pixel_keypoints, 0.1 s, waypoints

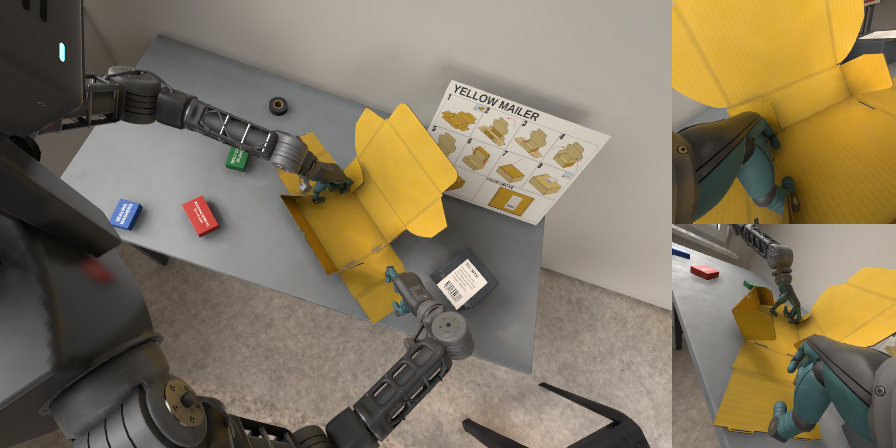R 138 174 899, -29 24 93, -25 -95 17, 30, tips 16 16 107, 16 77 107, 6 44 75, -10 40 66. L -11 -74 1005, 0 60 80, -88 37 -28, 29, tips 16 -16 107, 16 -78 107, 6 -44 74, -10 -40 66. Base. Camera 913, 14 -34 -93

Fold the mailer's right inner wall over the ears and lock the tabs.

R576616511562631515551602511t500501500i500501500m500499499r500500500 L492421515484471512501459515t499506500i498492503m500500499r500500500 B500500500
